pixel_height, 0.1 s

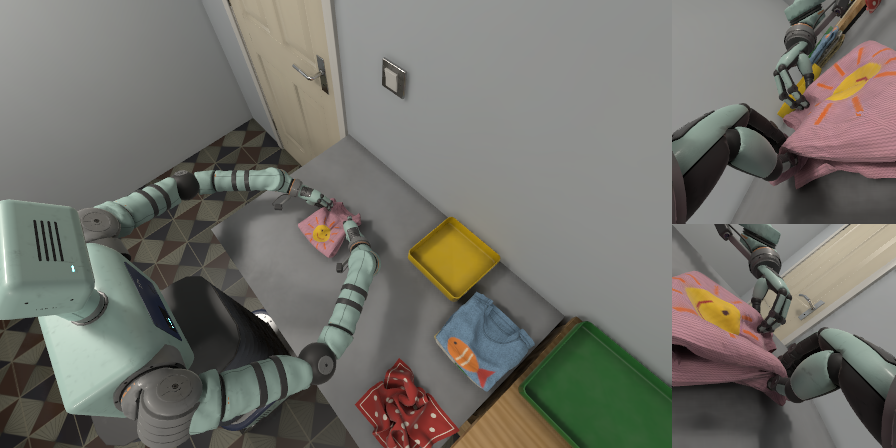R -56 944 489, -4 86 52, -25 -51 82, 2, tips 14 33 104, 19 47 105, 4 48 105. L -134 946 573, 51 85 -9, -79 51 33, 0, tips 12 -34 102, 16 -46 105, 4 -46 104. Base. Camera 983, -10 88 47, 99 11 0

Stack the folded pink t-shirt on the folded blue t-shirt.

R349226049503500496498t502525487i496481491m500491496 L326206046503500496500t504478489i501516492m500507497 B500500500
